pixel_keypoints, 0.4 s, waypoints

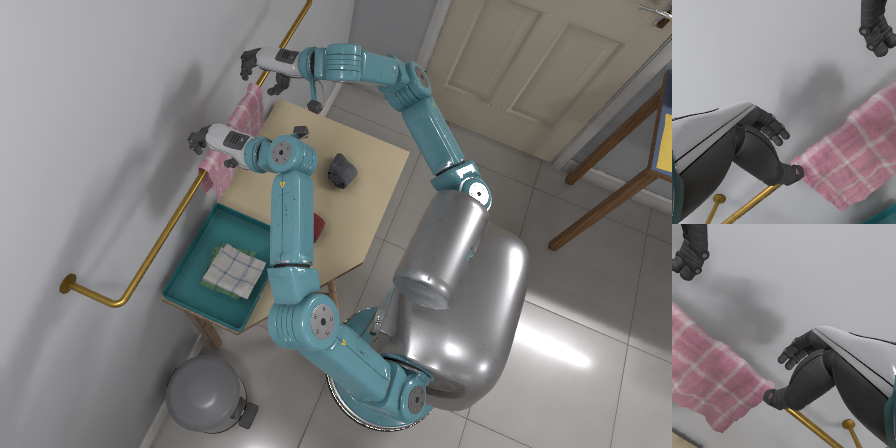R -166 -307 1102, -46 21 86, -80 -51 -31, 46, tips 15 16 124, 21 77 126, 4 77 125. L -242 -140 1022, -46 21 86, 80 51 30, 45, tips 15 -17 124, 21 -77 125, 4 -77 126. Base. Camera 2213, 10 -40 -91

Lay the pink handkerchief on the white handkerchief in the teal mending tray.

R431262536430316534402289536t500500500i500500500m500500500 L385374539388420536358393539t500500500i500500500m500500500 B500500500
